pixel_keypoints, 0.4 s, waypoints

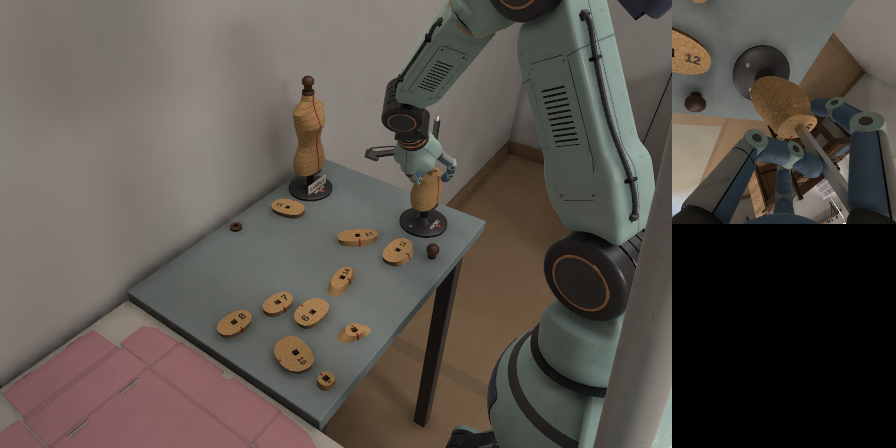R 189 -96 1139, 28 43 86, 51 -82 25, 58, tips 0 28 102, 36 20 147, -36 20 147. Base. Camera 1576, 1 -79 -61

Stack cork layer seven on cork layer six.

R526432436532502441554453441t500500500i500500501m500500500
